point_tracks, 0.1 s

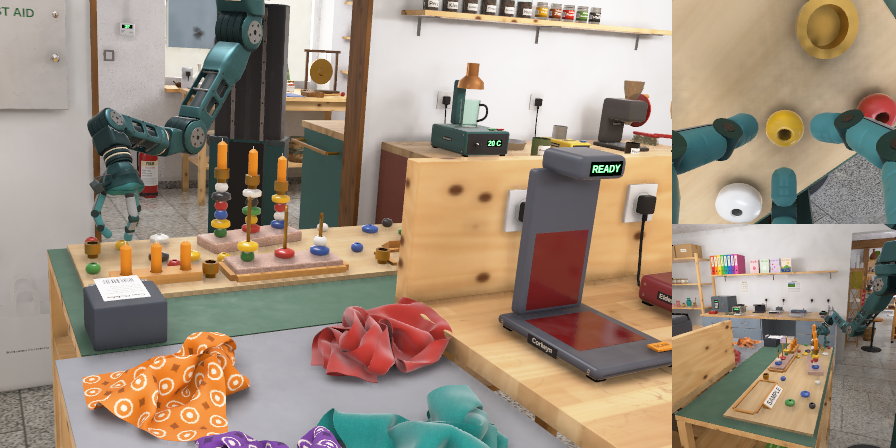R -487 17 1649, -6 97 25, -67 -23 71, 41, tips 0 -29 152, 25 14 153, -25 14 152. Base. Camera 525, 6 -96 -26
0: (120.3, 178.8, 1.619)
1: (127.0, 233.8, 1.627)
2: (114.8, 227.5, 1.671)
3: (0.000, -0.029, 0.152)
4: (0.025, 0.014, 0.153)
5: (-0.025, 0.014, 0.152)
base: (0.000, 0.000, 0.000)

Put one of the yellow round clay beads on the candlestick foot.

0: (120.4, 186.0, 1.623)
1: (126.5, 240.4, 1.633)
2: (115.6, 234.7, 1.672)
3: (0.000, -0.025, 0.152)
4: (0.021, 0.012, 0.153)
5: (-0.022, 0.013, 0.152)
